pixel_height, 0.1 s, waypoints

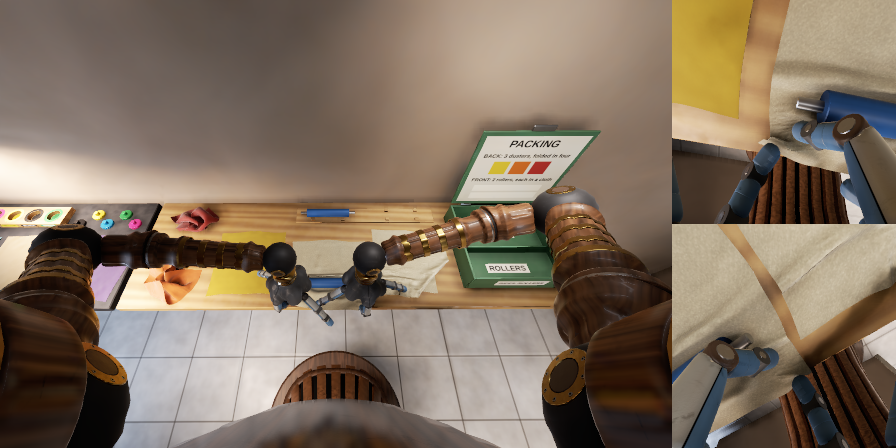R 83 853 274, 0 100 -3, 17 -3 -98, 29, tips 0 -22 178, 146 0 158, -1 28 181, -145 0 158. L -139 851 273, -1 100 -2, 56 2 83, 18, tips 0 26 179, 146 0 158, 8 -11 171, -146 0 158. Base. Head 0 56. Camera 871, 0 83 56, 100 0 0

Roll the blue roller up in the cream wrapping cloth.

R360297016501500500485t500498501i501500500m503480490r499500499 L293297017500500501517t500504502i500500500m493486508r500500500 B500500500 E502499
